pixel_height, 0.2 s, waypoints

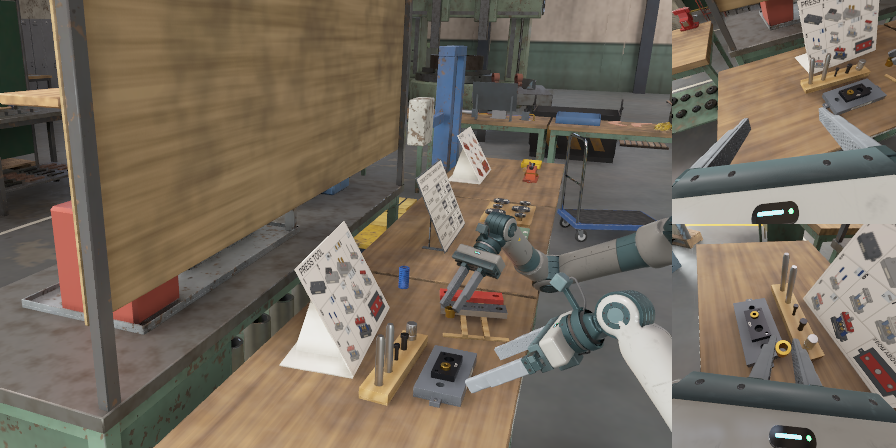R 310 661 1463, -55 67 -50, -67 0 74, 29. L 286 564 982, -64 63 44, 56 0 83, 128. Base. Camera 798, 1 29 96, 100 -2 0

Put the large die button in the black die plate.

R455317132500486500471 L489366233500500500500 B500500500
